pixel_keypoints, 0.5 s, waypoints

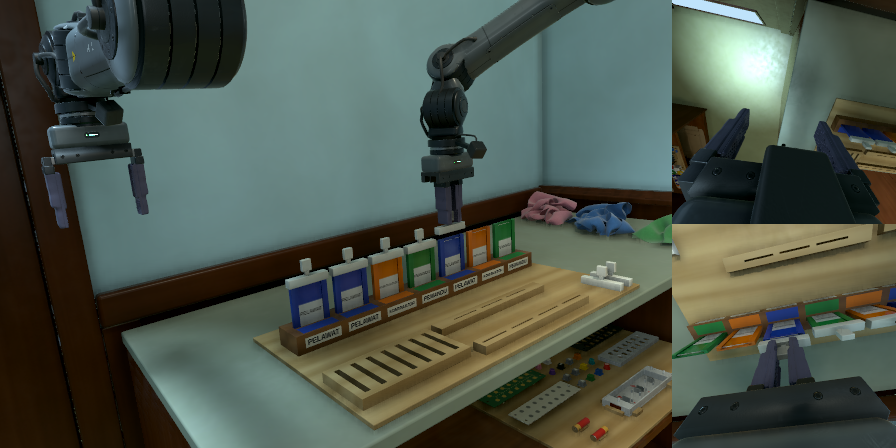R 223 -14 946, 9 98 20, -82 19 -54, 16. L -331 -17 687, 9 98 20, 82 -19 54, 94. Base. Camera 349, -9 -98 -20

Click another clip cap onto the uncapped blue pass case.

R609401501615491497608494506 L252353500 B500500500
